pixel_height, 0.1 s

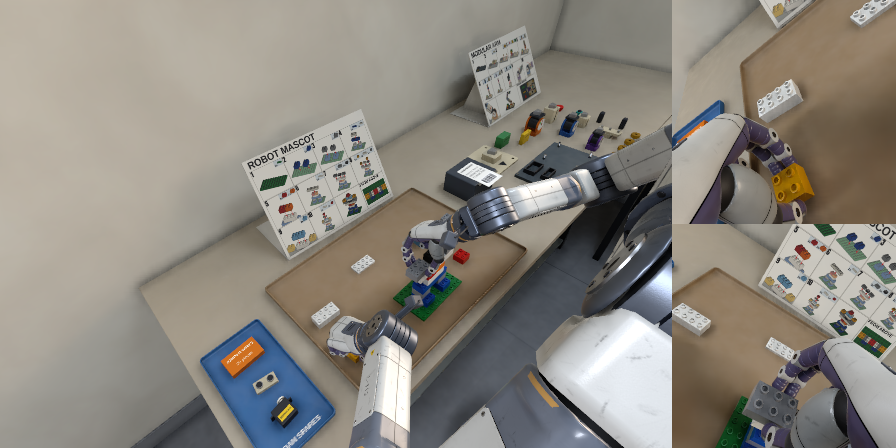R 138 638 536, -12 99 -12, -68 0 73, 31, tips 15 23 124, 24 69 125, 7 69 125, -10 42 56, -22 42 51. L -18 761 406, 0 100 0, 73 0 -69, 28, tips 14 -24 125, 24 -67 126, 6 -67 126, -10 -40 66, -21 -39 59. Base. Camera 784, -5 68 73, 100 8 0

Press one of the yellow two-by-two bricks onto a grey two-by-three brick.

R419264149500500500520t500489500i500510500m500510500r500497503l501497503 L354349022500500500485t502483495i499506498m500506497r500500497l500499498 B500500500
